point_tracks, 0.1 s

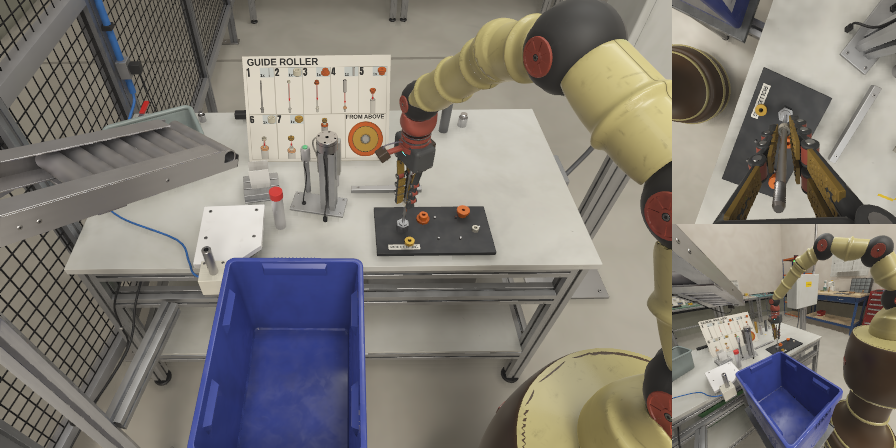R 173 -63 1173, 1 67 74, -44 -66 60, 16. Base. Camera 976, -1 -66 -75
0: (411.6, 159.4, 1.084)
1: (410.1, 201.9, 1.162)
2: (402.3, 192.7, 1.184)
base: (0.000, 0.000, 0.000)

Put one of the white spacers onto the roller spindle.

0: (411.7, 161.2, 1.087)
1: (413.0, 206.8, 1.158)
2: (399.6, 190.7, 1.195)
